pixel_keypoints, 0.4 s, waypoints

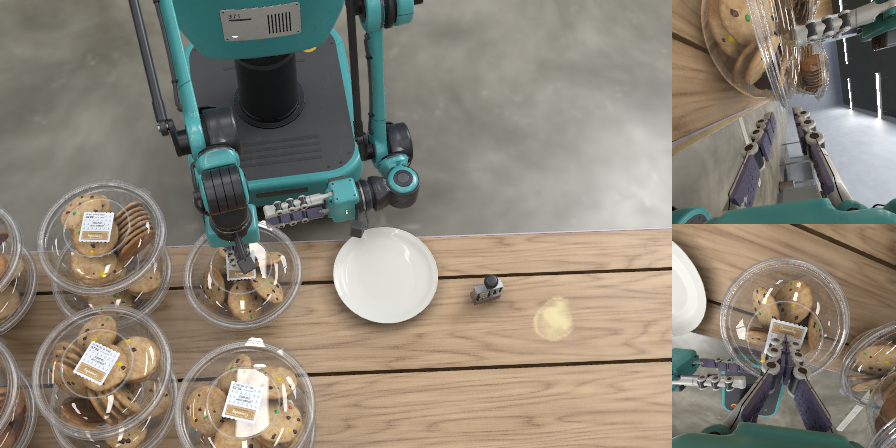R -172 67 1436, -1 47 89, -99 12 -7, 0. L -117 -16 1541, -97 22 -12, 0 -47 -88, 28. Camera 1435, 0 -47 -89

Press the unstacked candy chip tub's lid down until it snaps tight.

R391468465418515469381522467 L524443481463443465465482496
